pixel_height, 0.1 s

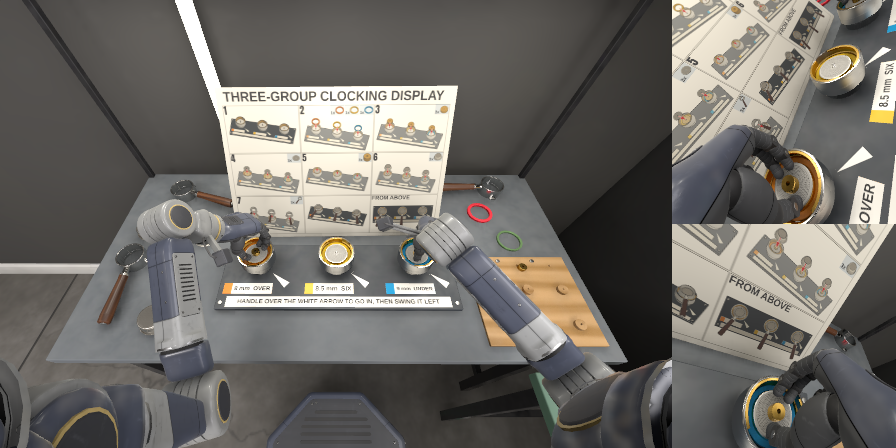R 201 591 367, 0 100 0, 35 0 94, 28, tips 14 24 124, 24 67 126, 6 67 125, -10 41 60, -22 40 54. L -200 594 365, 0 100 -1, -67 -1 -74, 27, tips 16 -27 125, 24 -69 125, 6 -68 125, -10 -40 61, -21 -40 55. Base. Head 0 53. Camera 658, 0 80 60, 100 0 0

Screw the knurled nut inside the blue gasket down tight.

R417249066499449500503t501500501i500500500m500501501r500500501l501500504 L253249064500452500499t500500500i500502501m500500501r500500505l500500502 B500500500
